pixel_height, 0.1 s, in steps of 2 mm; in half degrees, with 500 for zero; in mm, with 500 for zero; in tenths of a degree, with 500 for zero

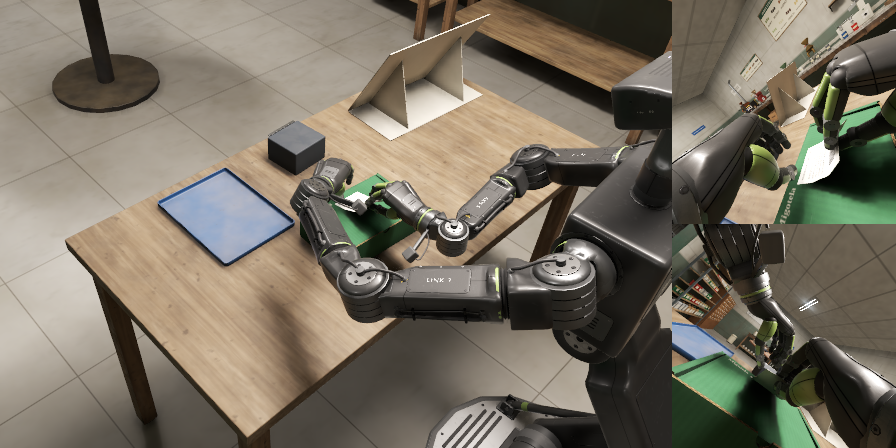R 132 993 1121, -53 61 59, -47 -79 40, 0, tips 16 39 124, 21 51 125, 4 50 124, -12 46 121, -28 49 109. L 65 990 1169, 17 86 48, -29 51 -81, 25, tips 15 -27 125, 21 -67 126, 4 -67 125, -13 -67 122, -28 -69 109. Base. Camera 1921, 3 69 72, 100 -5 0

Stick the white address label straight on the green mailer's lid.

R372205460t501509497i499494498m500497498r500500500l500500500 L345187463500500500499t500500500i500500500m500500500r500500500l500500500 B500500500
